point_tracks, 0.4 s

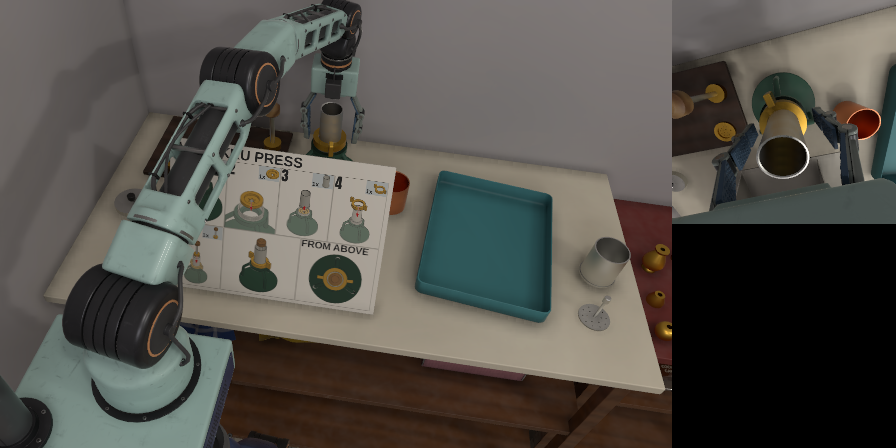R -11 -207 1292, -6 66 75, 99 11 -2, 96. Base. Camera 964, 6 -66 -75
0: (333.3, 87.2, 1.203)
1: (304.8, 128.8, 1.293)
2: (355.3, 134.5, 1.291)
base: (0.000, 0.000, 0.000)

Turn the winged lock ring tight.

0: (332.8, 87.5, 1.203)
1: (298.0, 128.4, 1.293)
2: (361.1, 135.6, 1.291)
